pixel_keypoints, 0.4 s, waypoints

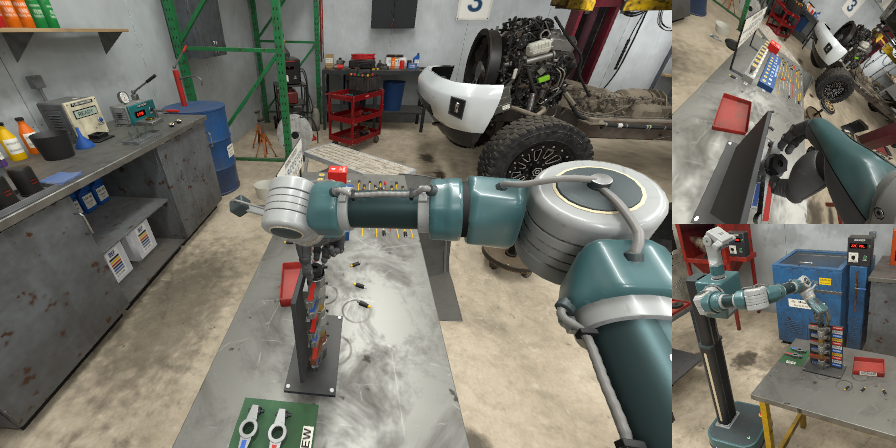R -42 83 599, -1 83 56, 33 -52 78, 41, tips 15 19 124, 24 75 125, 6 75 126, -10 40 66, -22 39 59. Base. Camera 1504, 0 -84 -55

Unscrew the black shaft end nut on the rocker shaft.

R475486501465567527491556474t500499501i500500500m500500500r500500500l500500500 B500500500
